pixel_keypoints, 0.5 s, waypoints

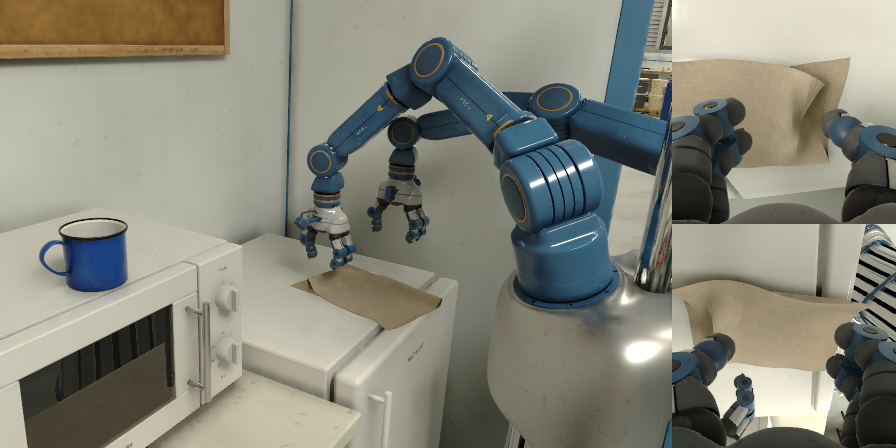R 136 9 1379, -7 96 26, 80 21 -56, 75, tips 0 -50 116, 15 47 118, -16 48 118. L -23 67 1355, -2 95 33, -76 -23 60, 56, tips 0 40 116, 15 -38 118, -15 -38 118. Camera 1426, 5 -95 -31

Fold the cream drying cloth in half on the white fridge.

R564427500540497501577512498t500500501i500500500m500500500 L514448455495521461531536454t500509500i500491500m500491500
